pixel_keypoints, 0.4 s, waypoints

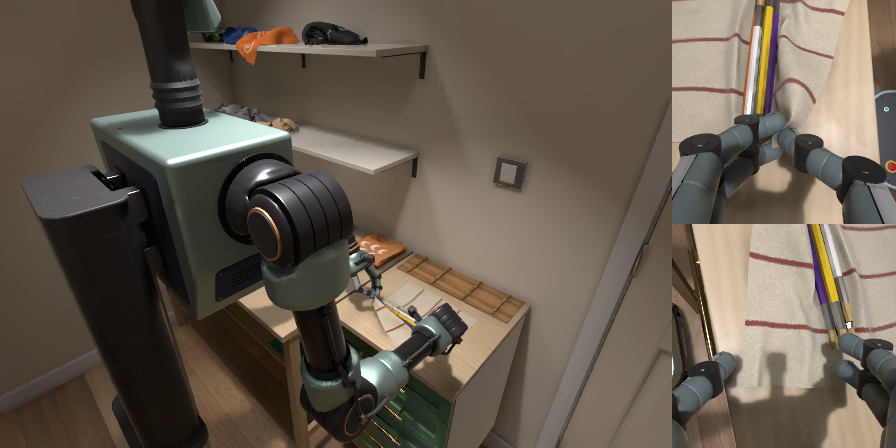R 225 326 1003, -4 47 88, 80 -51 31, 78, tips 0 -46 146, 12 49 147, -12 48 147. L 115 219 1159, 45 89 11, -72 43 -54, 0, tips 0 3 143, 12 -7 146, -12 -8 146. Base. Camera 816, -3 -88 -48

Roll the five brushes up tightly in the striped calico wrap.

R587653515568693501593666500t500502499i500493500m500493500 L519553500533605500537600500t500493497i500507497m500507498 B500500500
